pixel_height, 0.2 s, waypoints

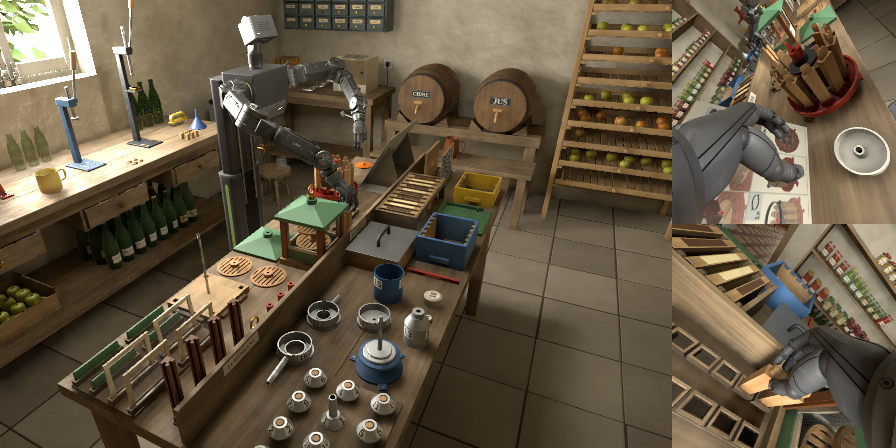R 35 770 1560, 0 100 0, 89 0 -45, 19, tips 13 23 104, 20 54 106, 5 55 105, -8 34 55, -18 33 50. L 91 728 2155, 0 100 0, -3 0 100, 47, tips 12 -9 105, 20 -68 105, 5 -69 106, -8 -34 56, -18 -33 50. Base. Camera 907, -1 47 88, 100 2 0

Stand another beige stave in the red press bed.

R347210122500500500492t500504500i499493500m500495500r500500500l500500499 L356144179500500500501t500500500i500500500r500500500l500500500 B500500500
